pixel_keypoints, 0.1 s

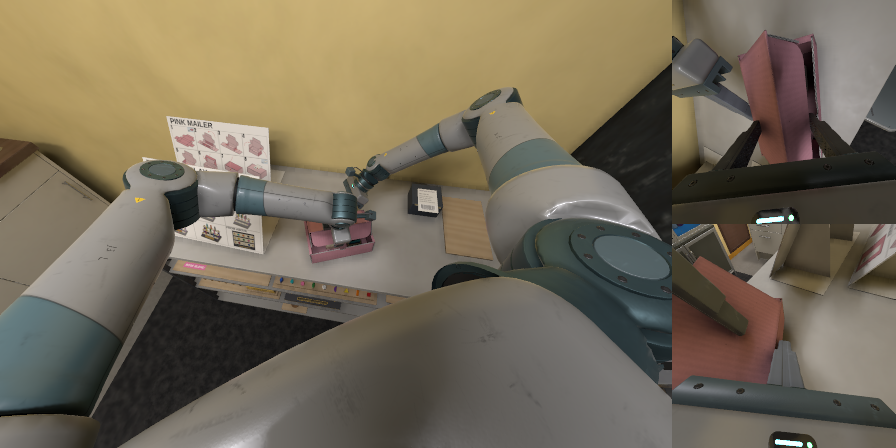R -21 -33 876, -65 61 45, -21 -71 67, 0. L -4 25 779, -7 23 97, 20 96 -21, 87. Base. Head -26 57. Camera 1649, 0 -54 -84

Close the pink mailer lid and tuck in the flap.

R514455500494490499493484499 L499494513500526511495487510
